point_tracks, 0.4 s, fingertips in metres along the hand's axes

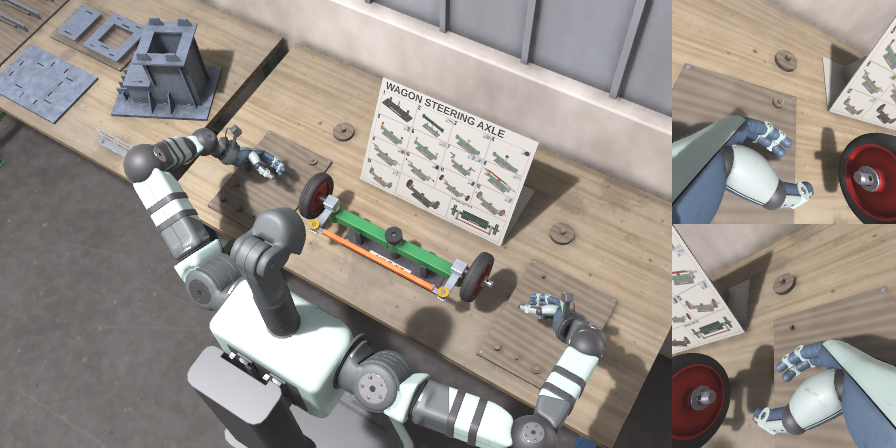R 437 180 1758, -79 -16 59, 62 -20 76, 43, tips 13 12 105, 20 70 106, 5 67 105, -9 34 55. L -157 -132 2016, 76 65 -7, -36 32 -88, 42, tips 12 -14 105, 20 -70 106, 5 -68 105, -8 -34 56. Base. Camera 1743, -11 -50 -86
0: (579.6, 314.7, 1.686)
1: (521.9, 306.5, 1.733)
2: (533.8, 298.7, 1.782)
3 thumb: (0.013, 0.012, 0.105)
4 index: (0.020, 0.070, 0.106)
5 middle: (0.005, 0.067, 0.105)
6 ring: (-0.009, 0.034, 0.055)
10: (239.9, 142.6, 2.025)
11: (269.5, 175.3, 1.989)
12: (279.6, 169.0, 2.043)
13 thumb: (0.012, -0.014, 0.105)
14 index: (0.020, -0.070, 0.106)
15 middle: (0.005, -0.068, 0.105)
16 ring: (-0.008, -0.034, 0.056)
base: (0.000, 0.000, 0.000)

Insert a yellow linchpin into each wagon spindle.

0: (594.5, 313.3, 1.657)
1: (540.2, 314.0, 1.732)
2: (551.4, 305.9, 1.762)
3 thumb: (0.013, 0.021, 0.104)
4 index: (0.020, 0.060, 0.104)
5 middle: (0.005, 0.058, 0.104)
6 ring: (-0.009, 0.034, 0.056)
10: (231.5, 130.9, 2.013)
11: (259.4, 169.1, 2.013)
12: (267.4, 160.4, 2.054)
13 thumb: (0.013, -0.016, 0.105)
14 index: (0.020, -0.061, 0.105)
15 middle: (0.005, -0.061, 0.105)
